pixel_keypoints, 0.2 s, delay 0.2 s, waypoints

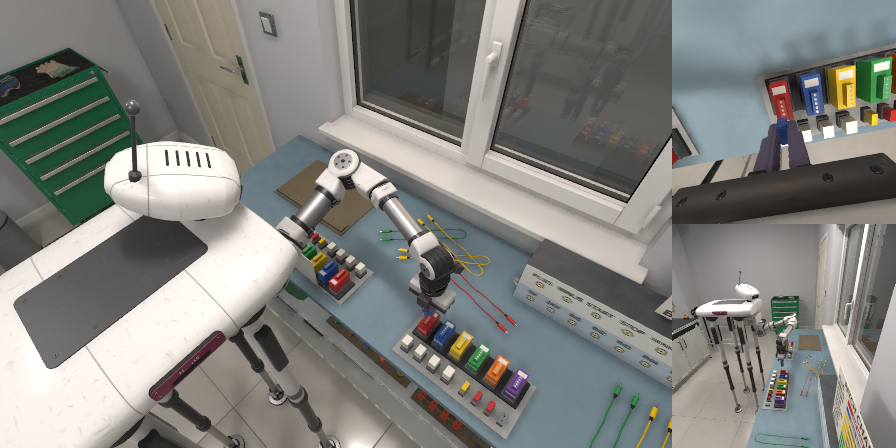R 258 238 1063, 10 66 75, 72 47 -51, 11. Base. Camera 1127, -10 -66 -75

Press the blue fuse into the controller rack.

R631647419621676424628682428 B500499500
